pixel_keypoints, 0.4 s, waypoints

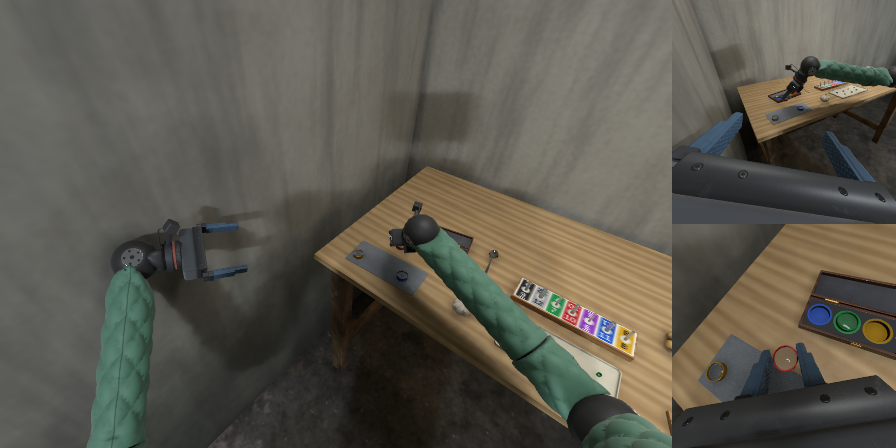R 212 56 1008, -3 18 98, 100 -3 3, 34. L -236 55 752, 90 -11 42, 33 80 -50, 110. Camera 765, 0 -76 -65

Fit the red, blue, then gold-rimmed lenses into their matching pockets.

R620516499602523501617525495 L346544500406568500397500500
